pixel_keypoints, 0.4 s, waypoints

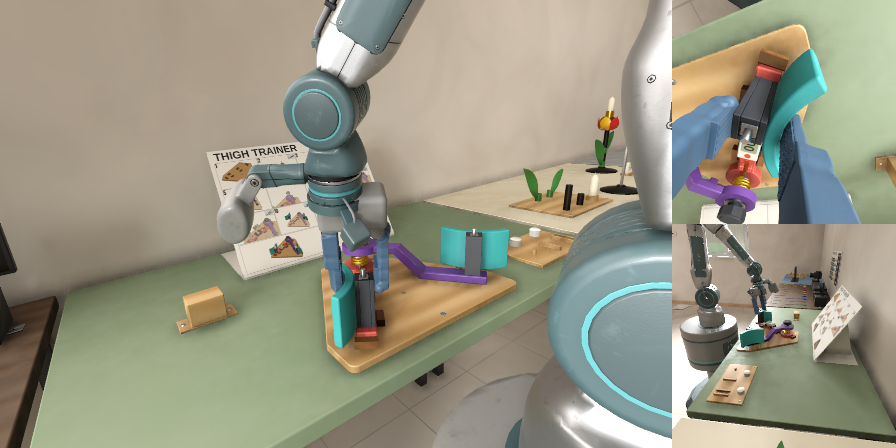R 10 84 495, 7 83 55, -100 6 4, 42. Base. Camera 321, -7 -95 -29

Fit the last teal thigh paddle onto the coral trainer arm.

R500480500532585500480589501 B500500500
